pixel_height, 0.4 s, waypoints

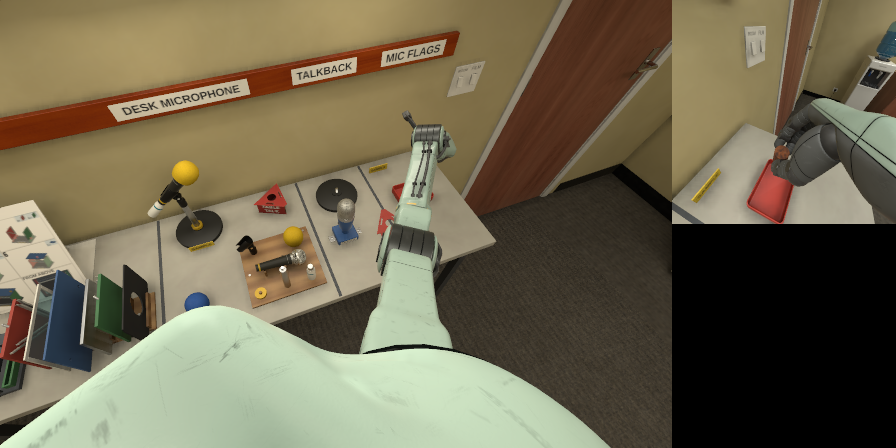R 289 705 762, -19 90 39, 91 0 43, 18, tips 20 36 148, 31 73 150, 8 73 150, -13 51 68. Base. Head 46 55. Camera 915, 0 82 57, 100 0 0

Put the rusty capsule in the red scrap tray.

R416176108500500500485t501515496i499493498m499493497r500500501 B500500500
